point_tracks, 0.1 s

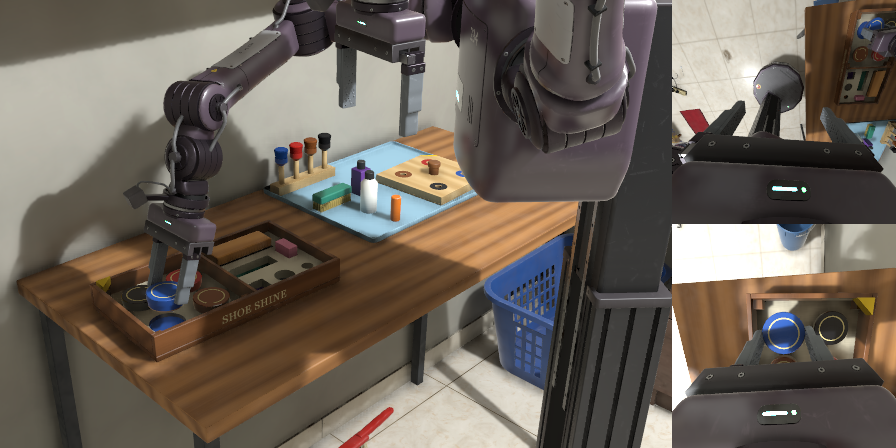R -257 98 1273, -23 95 22, -73 -32 61, 58. L 48 -134 981, -1 89 45, -56 -37 74, 110. Base. Camera 734, 1 -90 -44
0: (181.8, 212.6, 1.246)
1: (183.0, 296.4, 1.249)
2: (152.4, 277.9, 1.297)
10: (378.7, 7.0, 0.928)
11: (344.2, 95.3, 1.029)
12: (410.1, 125.3, 0.933)
base: (0.000, 0.000, 0.000)

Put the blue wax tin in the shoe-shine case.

0: (182.4, 221.2, 1.251)
1: (181.6, 303.5, 1.257)
2: (154.9, 287.1, 1.299)
